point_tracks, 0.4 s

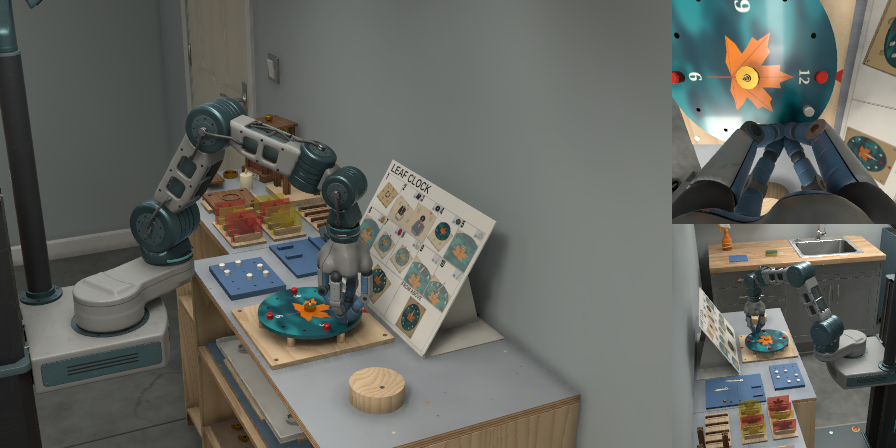R 17 174 1741, 0 93 38, 94 13 -33, 3, tips 0 -10 159, 12 0 159, 0 12 159, -12 0 160. Base. Camera 871, 0 -93 -38
0: (343.6, 255.2, 1.696)
1: (338.1, 309.1, 1.744)
2: (348.8, 311.0, 1.737)
3: (0.000, -0.010, 0.159)
4: (0.012, 0.000, 0.159)
5: (0.000, 0.012, 0.159)
6: (-0.012, 0.000, 0.160)
base: (0.000, 0.000, 0.000)

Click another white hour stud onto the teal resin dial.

0: (343.8, 257.6, 1.697)
1: (333.6, 310.6, 1.749)
2: (353.6, 314.2, 1.735)
3: (0.000, -0.022, 0.157)
4: (0.019, 0.000, 0.158)
5: (0.000, 0.020, 0.158)
6: (-0.019, 0.000, 0.157)
